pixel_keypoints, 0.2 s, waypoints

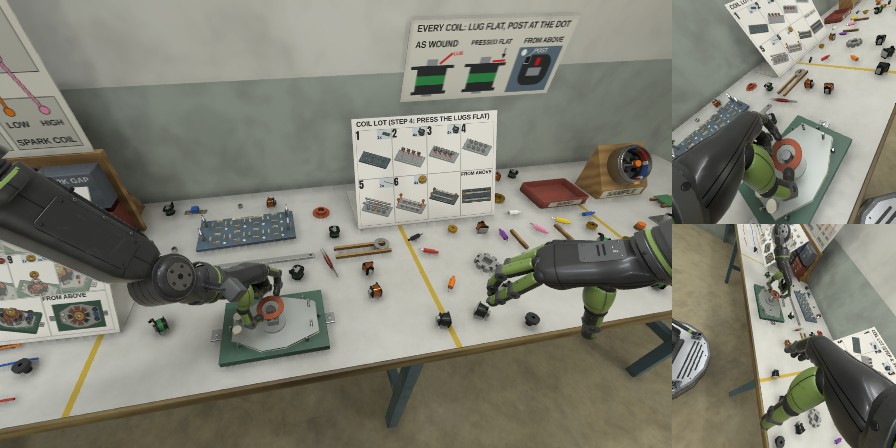R 282 124 415, 0 74 67, -88 -31 35, 96, tips 15 -12 123, 21 106 124, 4 106 125, -13 107 122, -28 104 102. L -128 163 584, 29 78 56, -37 63 -68, 29, tips 15 -17 110, 16 -77 110, 6 -45 65, -10 -43 57, -22 -41 52. Base. Head 6 41. Camera 1382, 0 -75 -66

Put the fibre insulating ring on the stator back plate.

R748544499748660498655606501t500500500i500500500m500500500r500500500l500500500 L408576541430650540441623531t500498500i500501500m500501500r500500500l500500500 B500500500 E501500
